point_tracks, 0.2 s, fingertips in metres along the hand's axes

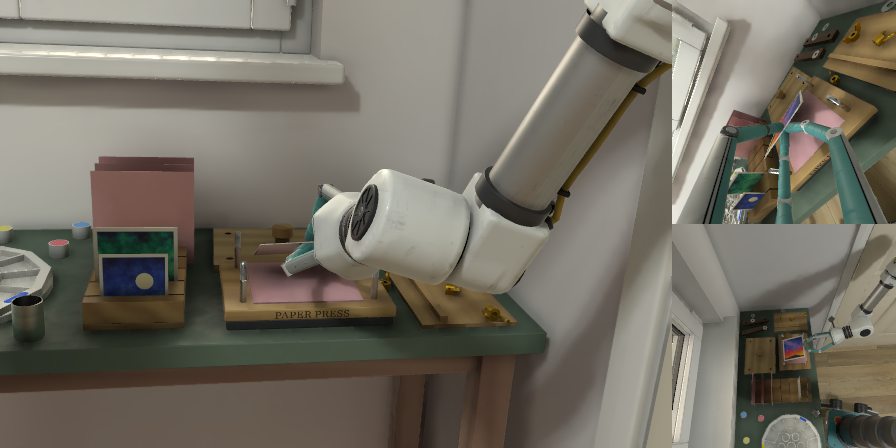R -28 23 877, -28 8 96, 6 100 -6, 0, tips 0 -6 199, 5 4 199, -5 4 199. Base. Camera 380, 5 -95 -30
0: (341.2, 237.1, 0.763)
1: (310.7, 234.4, 0.878)
2: (311.7, 251.5, 0.877)
3 thumb: (0.000, -0.006, 0.199)
4 index: (0.005, 0.004, 0.199)
5 middle: (-0.005, 0.004, 0.199)
base: (0.000, 0.000, 0.000)

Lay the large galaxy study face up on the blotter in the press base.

0: (340.4, 256.0, 0.768)
1: (310.1, 250.9, 0.884)
2: (311.1, 268.0, 0.882)
3 thumb: (0.000, 0.000, 0.197)
4 index: (-0.001, -0.001, 0.196)
5 middle: (0.001, -0.001, 0.196)
